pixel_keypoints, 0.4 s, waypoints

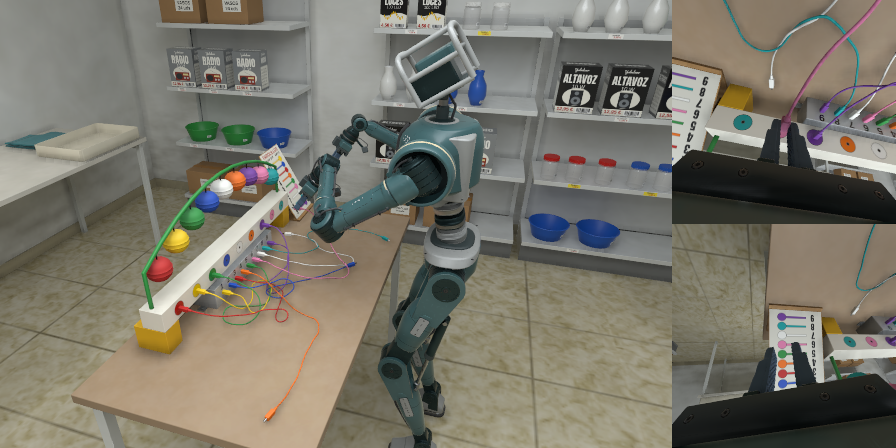R -23 -252 1979, -56 75 34, 7 46 -89, 22. L -136 -68 1728, -54 65 53, -30 44 -85, 11. Base. Camera 890, -1 -89 -46

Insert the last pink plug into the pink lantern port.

R510374500 L471441507454475510456472504 B500500500
